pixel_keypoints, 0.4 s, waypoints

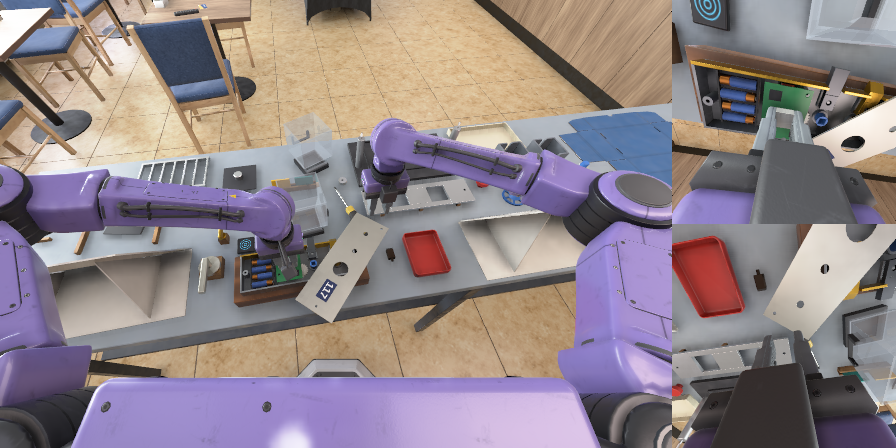R 107 -41 667, 0 54 84, -98 16 -10, 28. L -119 91 643, 0 54 84, 98 -16 10, 23. Base. Head 0 57. Camera 682, 0 -54 -84

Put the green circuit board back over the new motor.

R548425500550472500532476500 L443522518456556513448558517 B500500500 E500500
